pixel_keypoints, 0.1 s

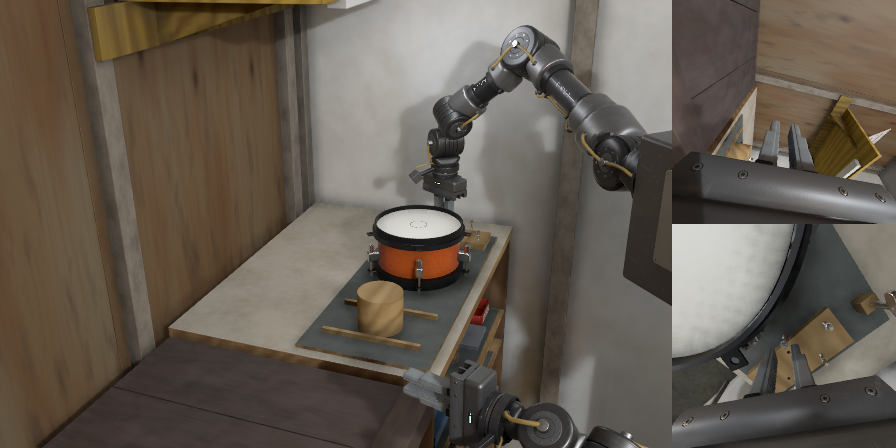R 275 -10 1884, 3 92 39, -61 -30 74, 20. L 112 230 1064, -78 -21 60, -5 -92 -38, 14. Camera 821, -3 -92 -39

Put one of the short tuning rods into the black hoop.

R607430501 L650779500
